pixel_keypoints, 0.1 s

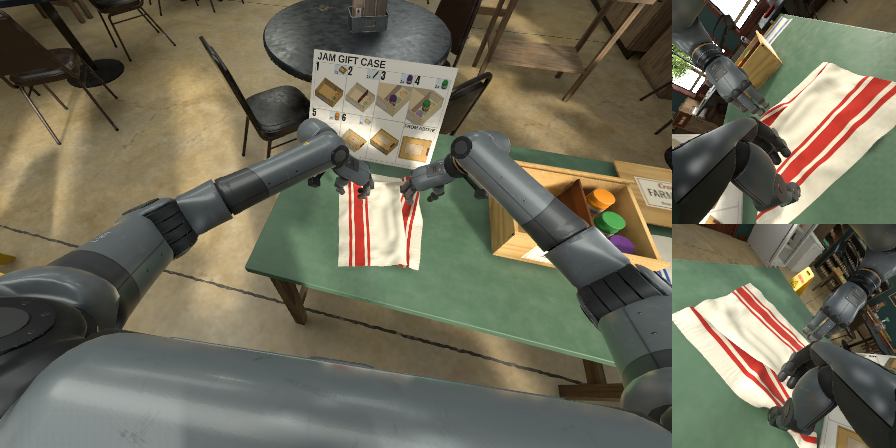R 239 -73 756, 12 38 92, -99 -2 14, 36, tips 17 20 124, 26 73 125, 6 73 124, -13 40 67. L 45 -92 766, -8 36 93, -99 -11 -4, 36, tips 17 -21 124, 26 -74 125, 6 -73 124, -13 -40 66. Base. Head 8 58. Camera 666, 0 -53 -85

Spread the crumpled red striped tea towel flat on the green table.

R596455460594491465576491460t500500500i500500500m500501500r500500500 L521448458507482461524484459t500500500i500500500m500499500r500500500 E500500
